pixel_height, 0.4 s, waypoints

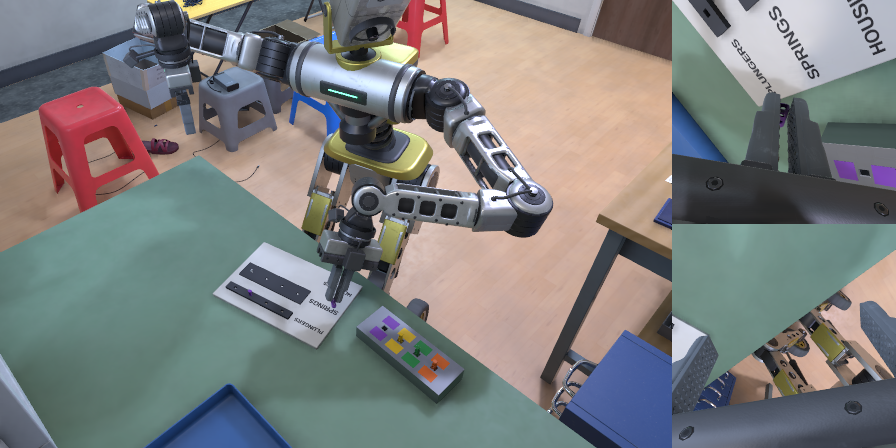R -329 622 1024, 0 100 0, -31 0 95, 110. L -8 814 675, -30 88 -38, 93 36 11, 8. Base. Camera 879, 0 68 73, 100 1 0

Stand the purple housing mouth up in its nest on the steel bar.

L340292075503472523499 B500500500
